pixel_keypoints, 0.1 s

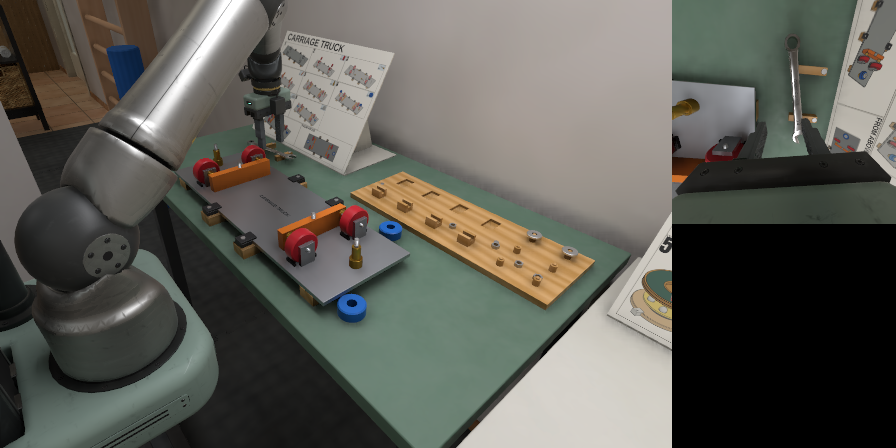R -164 -211 1033, -1 83 55, 65 -42 64, 49. Base. Camera 423, 1 -84 -55

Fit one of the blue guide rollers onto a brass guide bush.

R443308461435389463457376464
